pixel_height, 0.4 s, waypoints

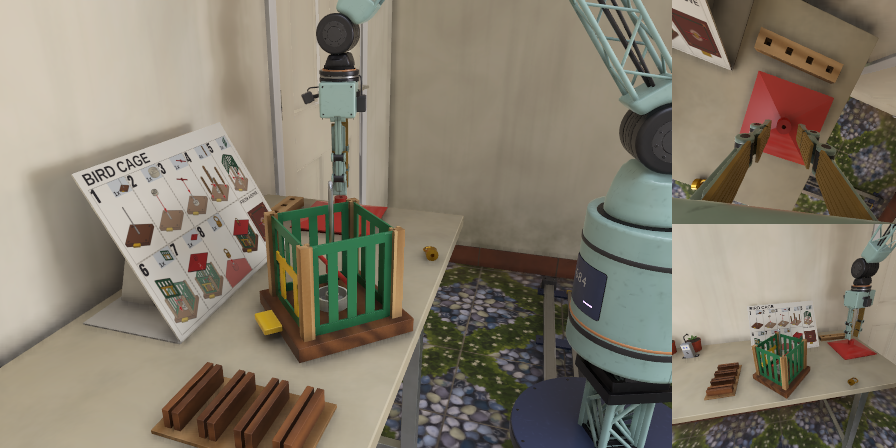R 7 373 1224, 0 100 0, 10 0 100, 52. Base. Camera 475, 0 37 93, 100 1 0

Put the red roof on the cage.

R340194066 B500500500
